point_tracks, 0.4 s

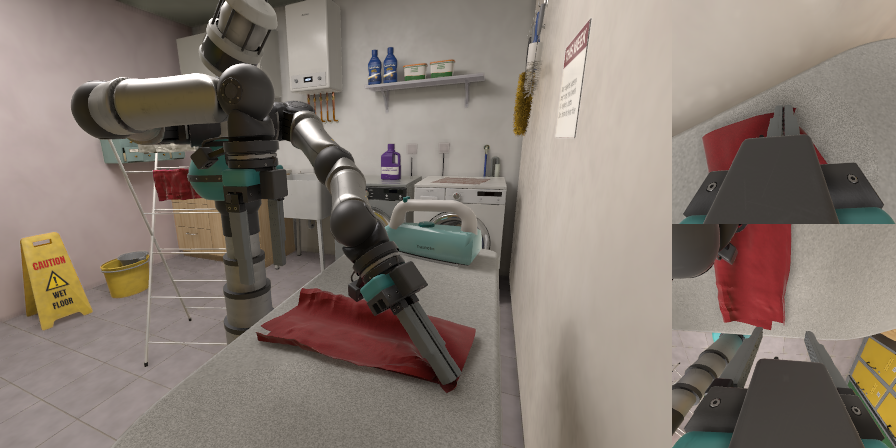R -102 59 472, 5 97 24, -44 24 -87, 62. L 137 180 410, 49 79 -36, -76 18 -62, 2. Camera 1174, -3 -97 -24
0: (254.4, 179.8, 0.443)
1: (280.1, 255.3, 0.507)
2: (243.5, 275.4, 0.436)
10: (392.3, 285.3, 0.453)
11: (441.0, 373.4, 0.403)
12: (450.7, 365.4, 0.417)

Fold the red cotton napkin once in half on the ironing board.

0: (254.5, 180.0, 0.442)
1: (280.2, 255.4, 0.507)
2: (243.7, 275.7, 0.436)
10: (389.6, 284.4, 0.451)
11: (433.5, 376.7, 0.397)
12: (451.2, 361.7, 0.422)
